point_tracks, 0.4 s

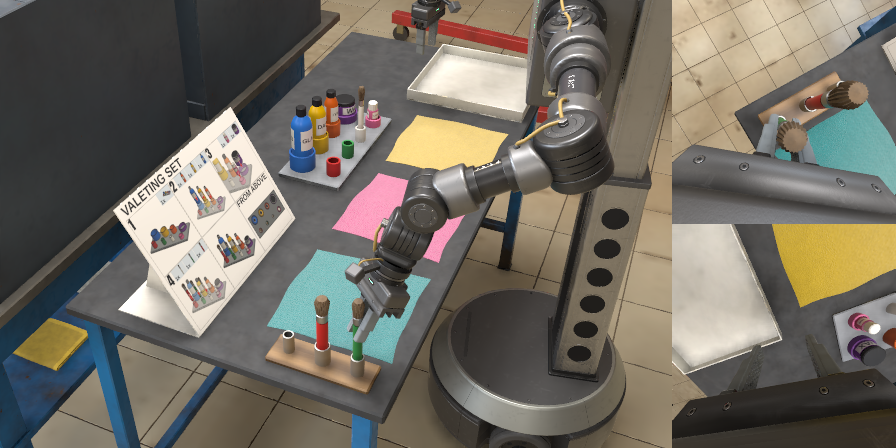R 247 -489 2165, 0 80 60, -53 51 -68, 59. L 39 188 1393, -39 83 41, -41 -55 73, 17. Base. Camera 1110, 0 -80 -60
0: (428.5, 1.8, 2.093)
1: (431.7, 39.1, 2.192)
2: (418.6, 49.4, 2.139)
10: (384.9, 275.1, 1.344)
11: (352.3, 322.7, 1.407)
12: (361.5, 336.5, 1.380)
base: (0.000, 0.000, 0.000)

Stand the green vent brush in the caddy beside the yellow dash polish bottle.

0: (428.6, 1.7, 2.093)
1: (431.8, 39.0, 2.192)
2: (418.7, 49.3, 2.139)
10: (384.6, 240.2, 1.334)
11: (352.0, 288.4, 1.399)
12: (358.2, 300.4, 1.375)
